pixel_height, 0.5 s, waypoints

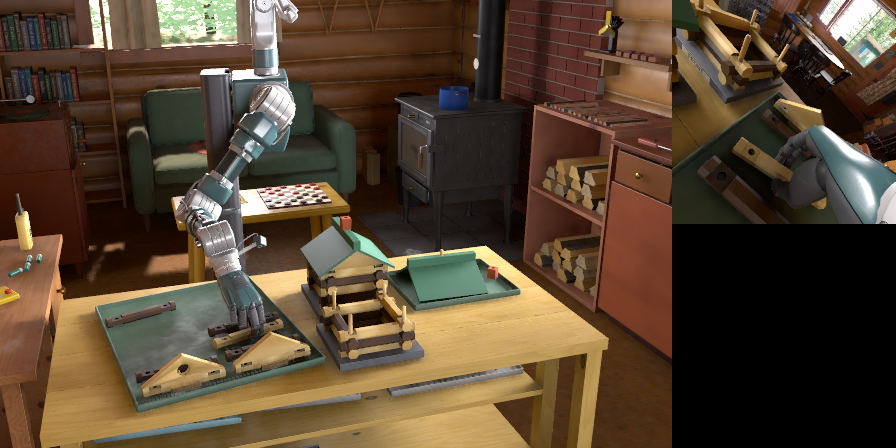R -207 786 1484, 1 100 0, 57 0 -82, 18, tips 15 30 124, 24 63 126, 6 63 126, -10 40 64, -21 39 58. Base. Camera 810, -1 34 94, 100 2 0

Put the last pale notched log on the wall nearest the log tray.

R255310074500489500484t502517495i499491497m499491497r500500495l501501496 B500500500
